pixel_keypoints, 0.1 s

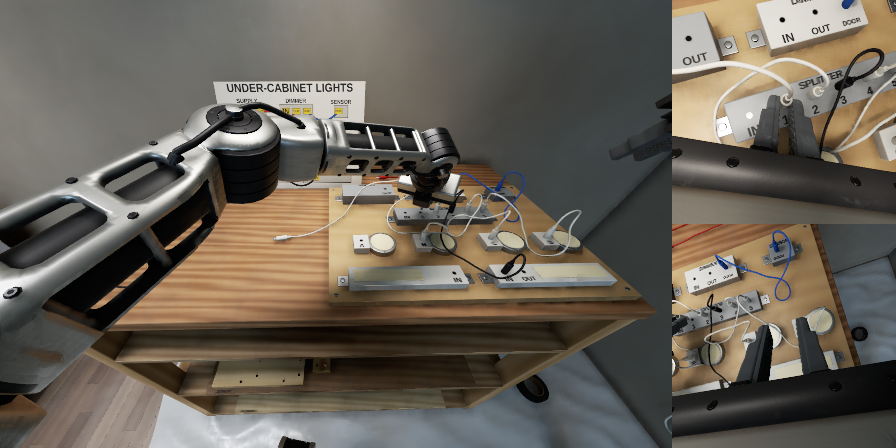R 469 -115 353, 3 25 97, 100 4 -4, 26. L 215 -56 550, 28 27 92, 88 31 -36, 11. Base. Head 8 41. Camera 400, 0 -75 -66

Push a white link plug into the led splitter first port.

R897296499 L590434505589469508582465501 B500500500
